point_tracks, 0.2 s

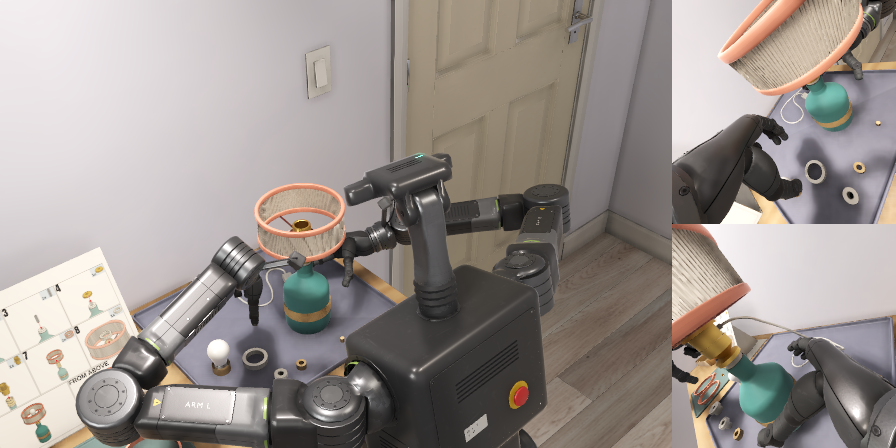R -37 105 1671, -53 74 -42, -82 -32 48, 96, tips 15 -22 118, 21 116 118, 4 116 119, -13 117 116, -28 112 97. L -161 157 1508, 3 80 60, 16 59 -79, 63, tips 15 -8 124, 23 -85 125, 6 -86 125, -10 -40 66, -21 -39 60. Base. Camera 1910, -3 -81 -58
0: (346.8, 230.2, 1.721)
1: (339.9, 281.1, 1.643)
2: (296.3, 262.5, 1.698)
3: (0.015, -0.022, 0.118)
4: (0.021, 0.116, 0.118)
5: (0.004, 0.116, 0.119)
6: (-0.013, 0.117, 0.116)
7: (-0.028, 0.112, 0.097)
10: (246.0, 256.3, 1.436)
11: (253.6, 318.7, 1.475)
12: (250.4, 289.9, 1.541)
13: (0.015, -0.008, 0.124)
14: (0.023, -0.085, 0.125)
15: (0.006, -0.086, 0.125)
16: (-0.010, -0.040, 0.066)
17: (-0.021, -0.039, 0.060)
base: (0.000, 0.000, 0.000)

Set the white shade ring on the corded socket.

4: (0.021, 0.115, 0.118)
7: (-0.028, 0.114, 0.095)
10: (245.4, 277.1, 1.473)
11: (253.5, 337.9, 1.510)
12: (249.7, 309.6, 1.577)
